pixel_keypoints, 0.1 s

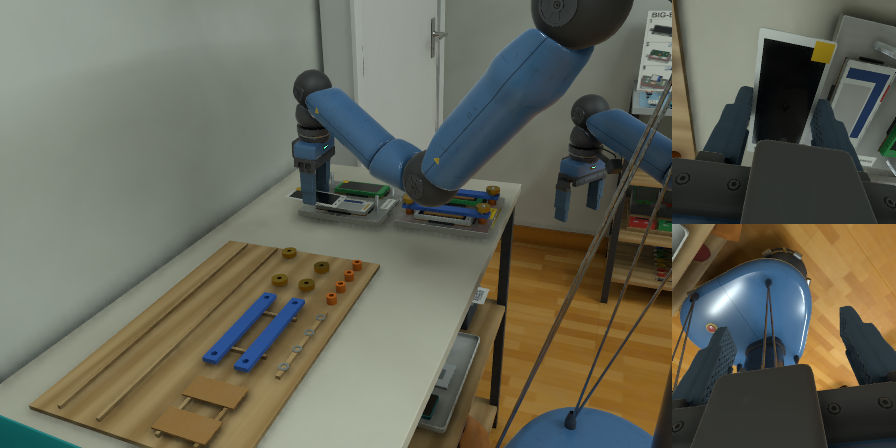R 546 -33 1312, 6 90 44, 86 -27 43, 94. L -42 -67 1238, 1 88 48, 42 -44 79, 54. Base. Camera 567, -6 -90 -44

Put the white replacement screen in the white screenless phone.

R745402500 L494362536502432530490449535 B500500500
